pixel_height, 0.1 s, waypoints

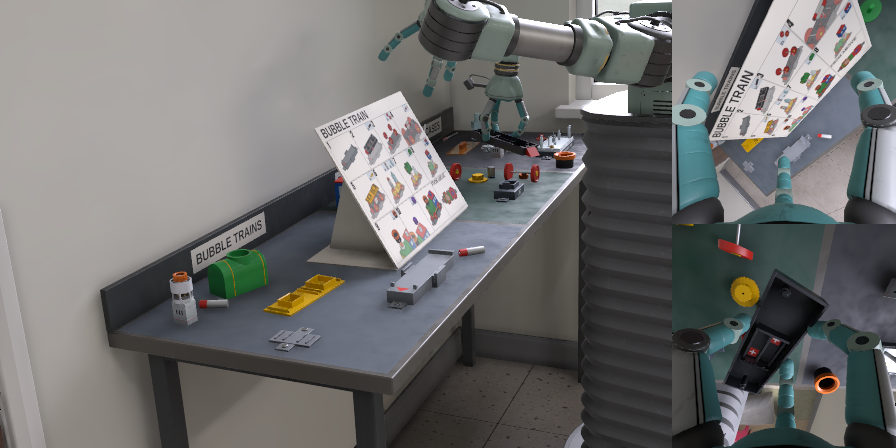R 379 458 2193, -11 99 7, 78 5 62, 63, tips 0 -47 147, 29 20 146, -29 21 146. L 150 234 1755, -41 89 22, 75 18 64, 142, tips 0 82 147, 71 -41 147, -71 -41 147. Base. Camera 566, -2 29 96, 100 7 0

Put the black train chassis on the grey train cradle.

R511127132501540522486t500510499i500497499m500496499 L419072332
